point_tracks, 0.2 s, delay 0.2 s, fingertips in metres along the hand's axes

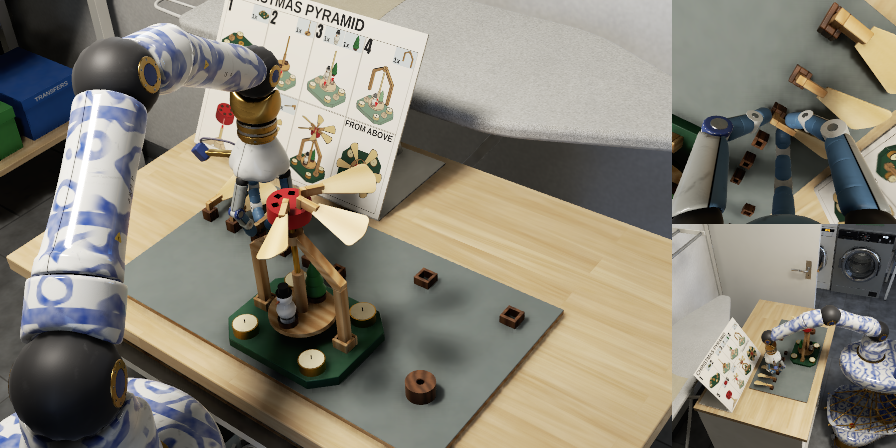R -114 -6 1514, 1 84 55, 63 -43 64, 15, tips 0 -25 147, 11 5 145, -10 4 145. Base. Camera 959, -8 -78 -61
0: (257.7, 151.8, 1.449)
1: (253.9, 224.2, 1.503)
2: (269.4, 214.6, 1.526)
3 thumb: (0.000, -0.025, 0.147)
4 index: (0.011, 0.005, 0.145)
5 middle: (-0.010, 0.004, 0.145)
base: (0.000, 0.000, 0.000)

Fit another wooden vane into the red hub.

0: (254.1, 126.7, 1.418)
1: (254.6, 199.9, 1.476)
2: (263.2, 194.0, 1.490)
4 index: (0.005, 0.004, 0.143)
5 middle: (-0.004, 0.002, 0.142)
